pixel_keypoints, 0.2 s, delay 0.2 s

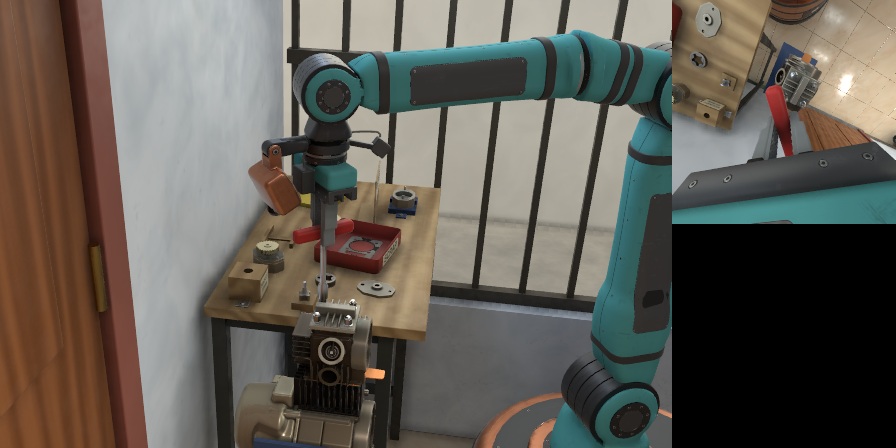R -19 15 1124, -3 91 42, 49 38 -79, 18. Base. Camera 712, 3 -91 -42

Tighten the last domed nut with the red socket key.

R489403500482514487494515512 B500500500
